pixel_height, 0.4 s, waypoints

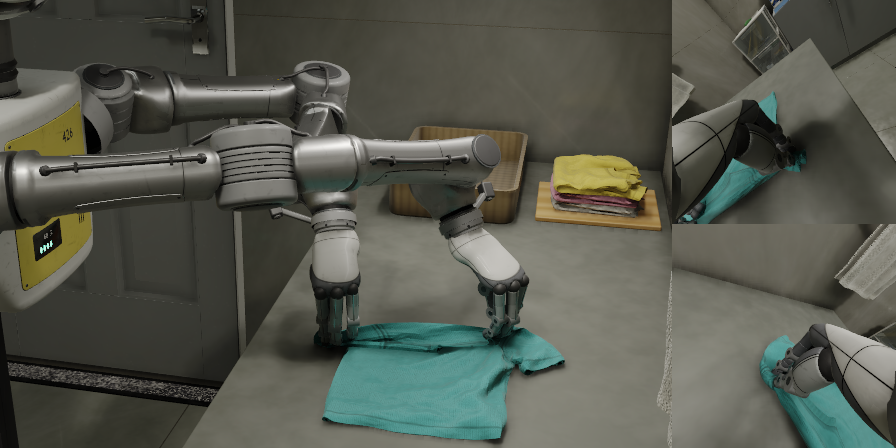R 240 700 1299, 6 100 4, 59 0 -81, 0, tips 17 44 134, 27 55 136, 4 54 136, -11 52 131. L -6 705 1282, 7 100 0, -5 0 100, 0, tips 17 -40 135, 26 -54 136, 9 -55 138, -11 -52 131. Base. Camera 726, 0 38 92, 100 0 0

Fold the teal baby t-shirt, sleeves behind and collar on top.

R498324026500500501500t499496498i499508499m502513499r499520502 L331333020t499501498i500490500m497489498r500482502 B500500500
